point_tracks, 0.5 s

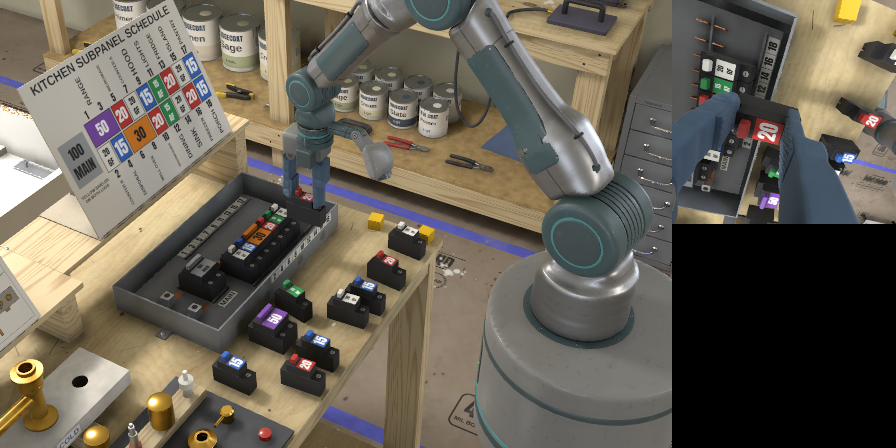R -38 -49 1763, 1 79 61, 88 29 -38, 45. Base. Camera 2065, 0 -79 -62
0: (314.1, 145.7, 1.689)
1: (300.8, 193.2, 1.775)
2: (330.1, 202.6, 1.751)
base: (0.000, 0.000, 0.000)

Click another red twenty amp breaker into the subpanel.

0: (296.9, 136.6, 1.782)
1: (287.0, 182.2, 1.867)
2: (310.1, 190.1, 1.846)
